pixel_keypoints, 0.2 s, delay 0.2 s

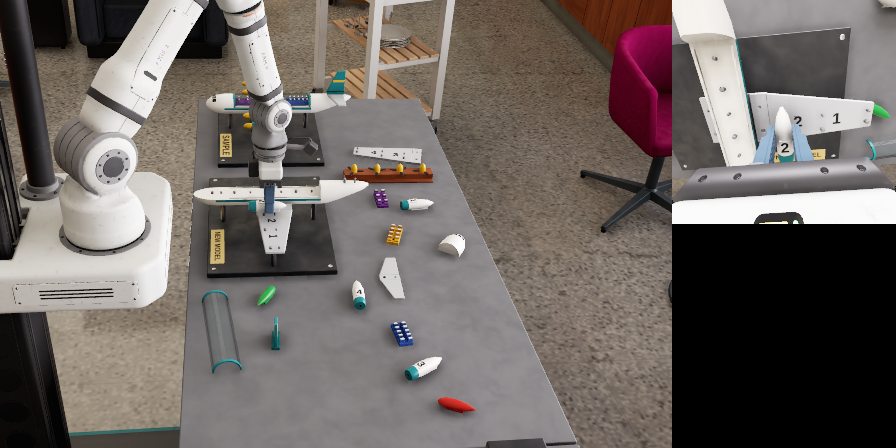R -147 -44 1798, -6 83 55, 12 55 -82, 22. Base. Camera 1073, 5 -83 -55

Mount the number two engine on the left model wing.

R433401502432468497433475507
